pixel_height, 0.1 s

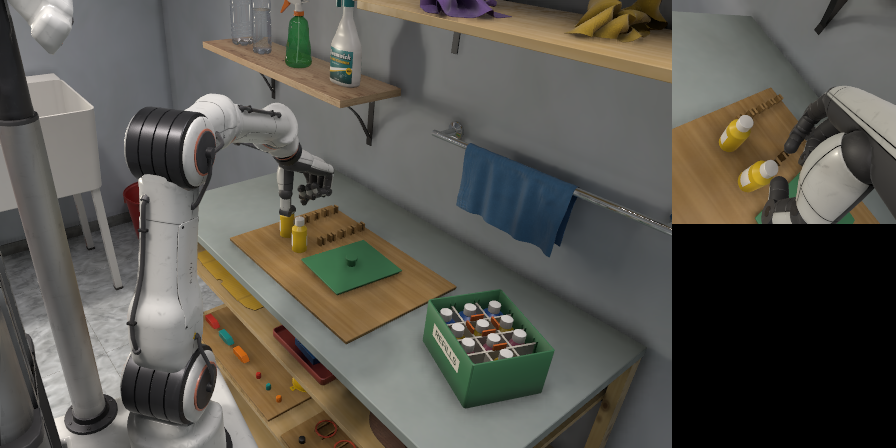R -65 656 1217, 0 100 0, 49 0 87, 20, tips 24 37 155, 24 96 156, 9 62 105, -14 57 94, -31 55 85. Base. Camera 787, 2 50 87, 100 -4 0

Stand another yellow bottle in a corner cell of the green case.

R299211122500500500496t500505500i500495500m500500500r500500500l500500500 B500500500
